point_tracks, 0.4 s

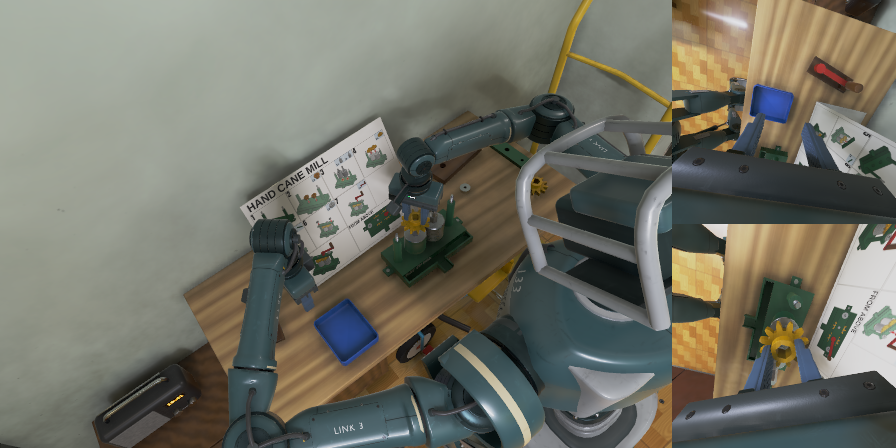R 189 -17 1061, 14 56 82, -90 -27 34, 30. L -73 140 891, 14 56 82, -59 -61 52, 52. Base. Camera 1053, -14 -56 -82
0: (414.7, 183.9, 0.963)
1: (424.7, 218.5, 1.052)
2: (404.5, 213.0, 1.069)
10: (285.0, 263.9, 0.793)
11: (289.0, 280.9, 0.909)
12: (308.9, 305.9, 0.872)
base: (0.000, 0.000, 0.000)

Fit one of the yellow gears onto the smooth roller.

0: (414.8, 192.6, 0.988)
1: (418.6, 224.0, 1.083)
2: (410.7, 221.8, 1.090)
10: (285.0, 263.9, 0.793)
11: (289.0, 280.9, 0.909)
12: (308.9, 306.0, 0.872)
